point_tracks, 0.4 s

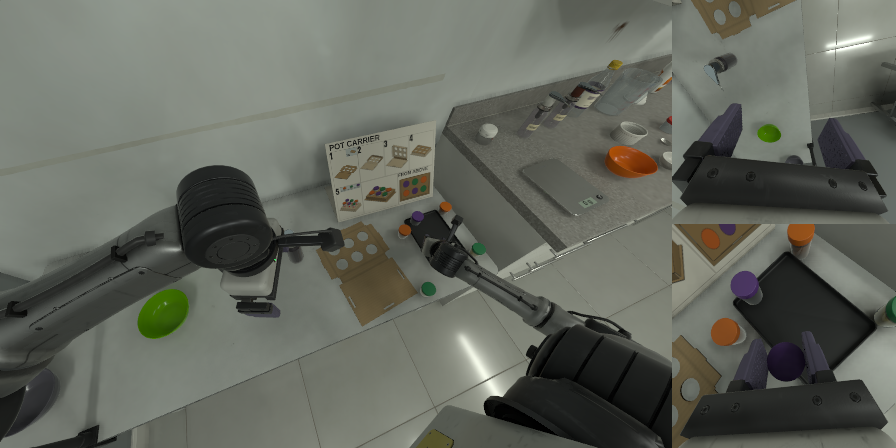R 332 61 798, 18 -20 96, 97 22 -14, 43. L -102 83 371, 2 52 86, -2 86 -52, 94. Base. Camera 788, 0 -53 -85
0: (442.2, 252.3, 0.683)
1: (423.7, 238.9, 0.802)
2: (442.6, 243.2, 0.794)
10: (243.7, 241.9, 0.268)
11: (264.0, 314.4, 0.341)
12: (275.7, 243.4, 0.400)
base: (0.000, 0.000, 0.000)

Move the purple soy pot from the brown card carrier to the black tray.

0: (448.7, 252.1, 0.704)
1: (433.6, 239.2, 0.823)
2: (450.4, 244.6, 0.812)
10: (243.8, 242.0, 0.268)
11: (264.1, 314.5, 0.341)
12: (275.7, 243.5, 0.400)
